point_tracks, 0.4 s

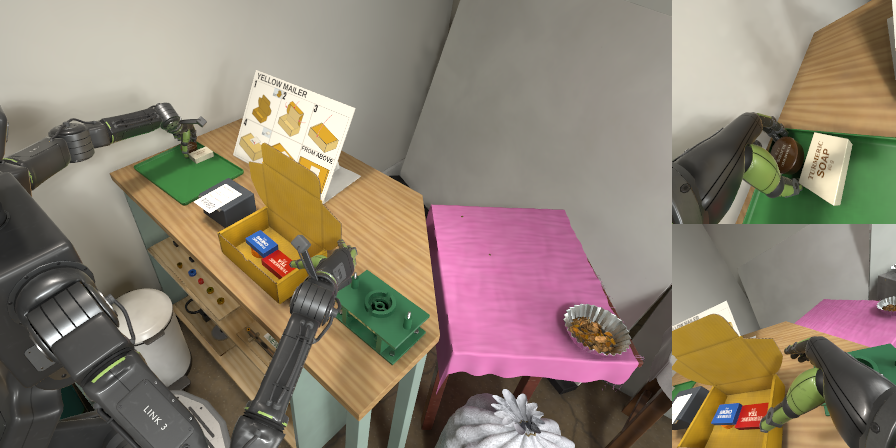R -37 66 982, -43 -11 90, 87 -33 37, 96, tips 15 -12 123, 21 106 124, 4 106 125, -13 107 122, -28 104 102. L -519 -271 1598, -7 69 72, 0 72 -69, 67, tips 15 -6 124, 24 -88 125, 6 -88 126, -10 -40 66, -21 -39 60. Base. Camera 883, 0 -75 -67
0: (342.5, 264.3, 0.874)
1: (294.0, 263.1, 0.960)
2: (341.1, 244.3, 1.003)
3: (0.015, -0.012, 0.123)
4: (0.021, 0.106, 0.124)
5: (0.004, 0.106, 0.125)
6: (-0.013, 0.107, 0.122)
7: (-0.028, 0.104, 0.102)
10: (182.3, 117.3, 1.511)
11: (185.4, 154.0, 1.568)
12: (191.0, 139.0, 1.628)
13: (0.015, -0.006, 0.124)
14: (0.024, -0.088, 0.125)
15: (0.006, -0.088, 0.126)
16: (-0.010, -0.040, 0.066)
17: (-0.021, -0.039, 0.060)
base: (0.000, 0.000, 0.000)

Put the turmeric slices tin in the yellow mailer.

0: (342.5, 264.3, 0.874)
1: (294.0, 263.1, 0.960)
2: (341.1, 244.2, 1.004)
10: (182.2, 117.4, 1.511)
11: (186.3, 151.6, 1.577)
12: (190.0, 141.5, 1.618)
13: (0.015, -0.018, 0.124)
14: (0.023, -0.079, 0.126)
15: (0.006, -0.080, 0.125)
16: (-0.010, -0.040, 0.064)
17: (-0.021, -0.039, 0.059)
